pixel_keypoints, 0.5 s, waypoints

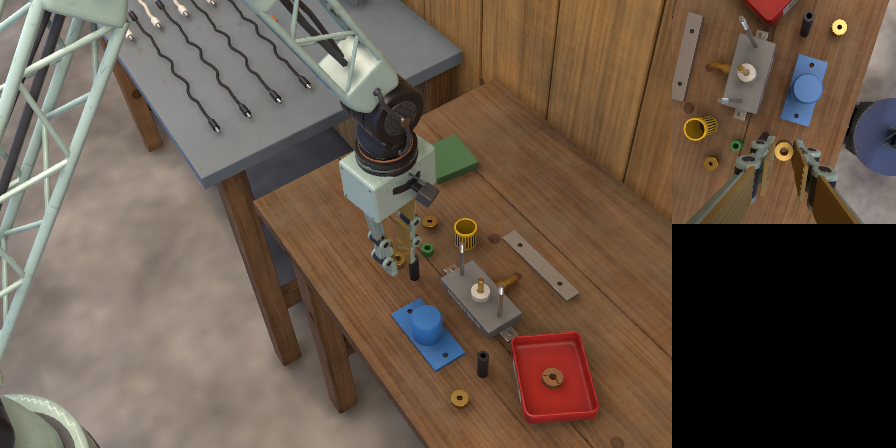R 101 52 1300, 12 63 76, -77 54 -33, 25. Camera 1140, -12 -64 -76

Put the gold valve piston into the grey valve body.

R626462452635528454618545457
